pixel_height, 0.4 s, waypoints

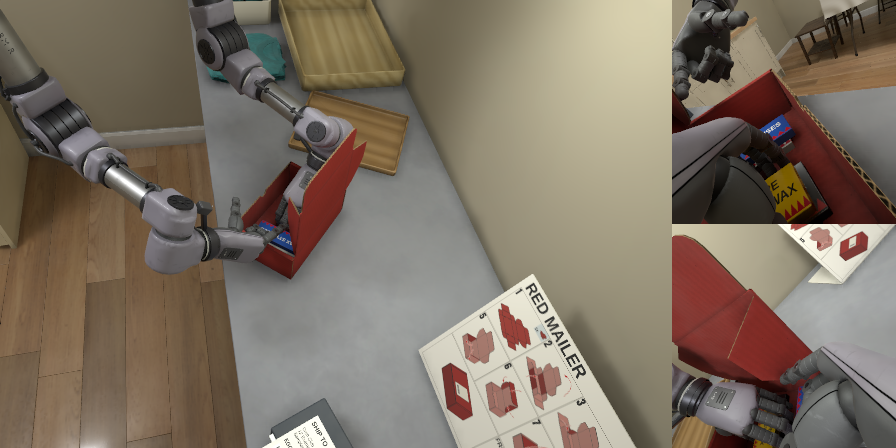R -53 848 626, 24 32 92, 88 33 -34, 70, tips 15 -12 123, 26 101 126, 5 44 74, -11 40 66, -27 37 60. L 15 969 741, -9 100 3, 48 1 88, 68, tips 18 -4 124, 24 -87 126, 5 -88 124, -14 -88 122, -37 -88 109. Base. Camera 986, 10 80 59, 99 -12 0

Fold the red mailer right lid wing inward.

R266213138500505498501t500500500i500504498m500500500r500500500l500500500 L289212006499501501485t497494500i500500500m500500501r500500500l500500500 B500500500
